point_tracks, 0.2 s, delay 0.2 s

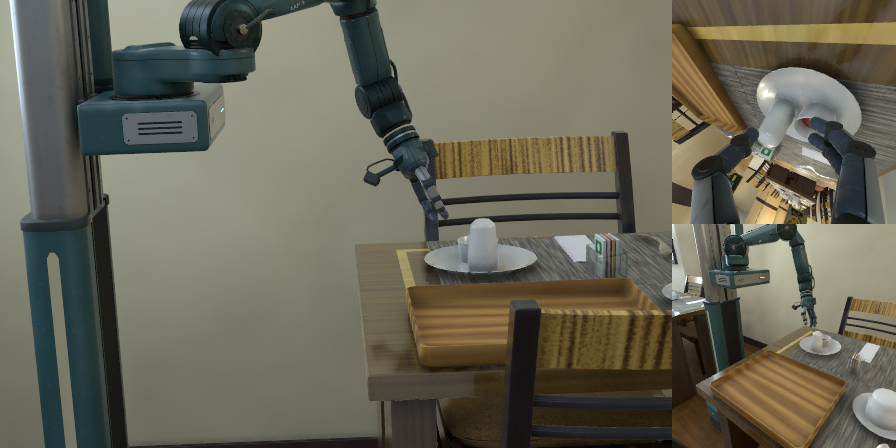R 174 -24 1845, 44 87 -22, 7 21 98, 50, tips 0 -33 122, 10 32 123, -10 32 123. Camera 495, -4 -97 -22
0: (405.5, 148.4, 1.871)
1: (438.1, 204.4, 1.811)
2: (437.1, 213.5, 1.879)
3: (0.000, -0.033, 0.122)
4: (0.010, 0.032, 0.123)
5: (-0.010, 0.032, 0.123)

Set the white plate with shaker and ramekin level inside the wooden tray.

0: (381.2, 169.4, 1.887)
1: (433.1, 214.1, 1.840)
2: (412.3, 234.1, 1.893)
3: (0.000, -0.032, 0.122)
5: (-0.010, 0.031, 0.123)
